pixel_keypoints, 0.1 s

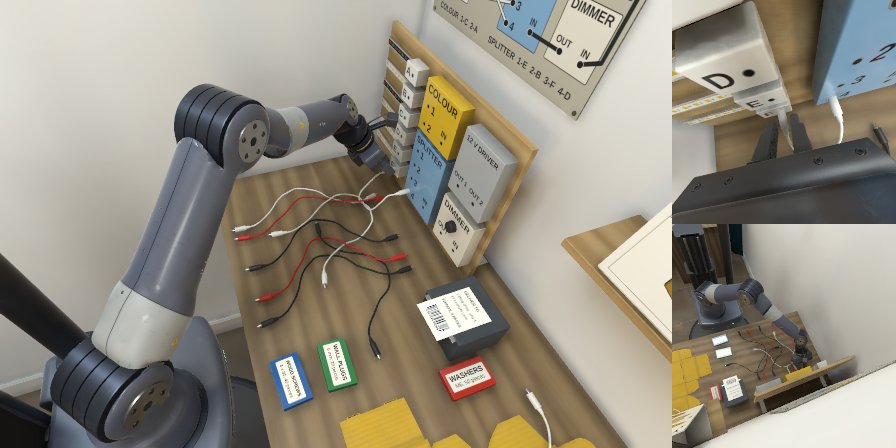R 126 -140 955, 55 37 75, 35 71 -61, 21. Base. Camera 719, 2 -65 -76

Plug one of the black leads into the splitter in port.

R520369466542402470549417469 B500500500
